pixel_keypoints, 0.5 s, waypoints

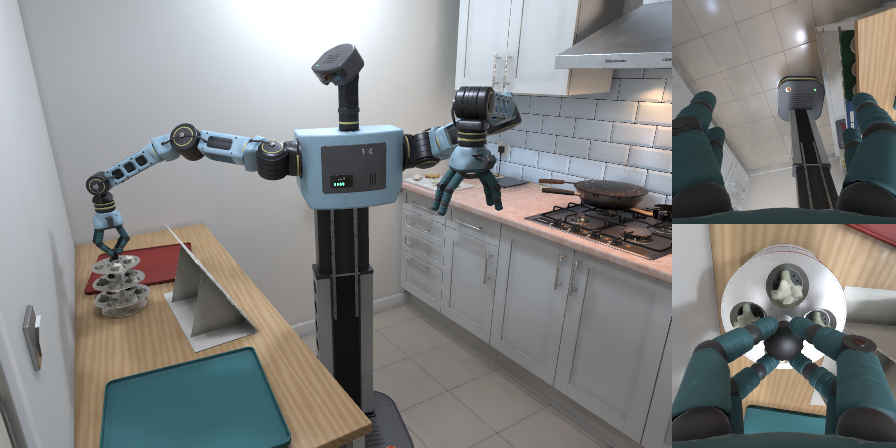R -721 84 1475, 3 95 33, 80 -22 56, 8, tips 19 -12 129, 19 12 130, -19 12 129, -19 -12 130. L 292 -42 1014, 3 94 33, -98 9 -17, 112, tips 19 66 131, 19 -66 131, -19 -66 131, -19 66 131. Base. Camera 760, -3 -94 -33

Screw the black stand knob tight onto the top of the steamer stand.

R271485499277536508280538490t500506498i500486494m500486493r500513494 L633390499602475499656467499 B500500500
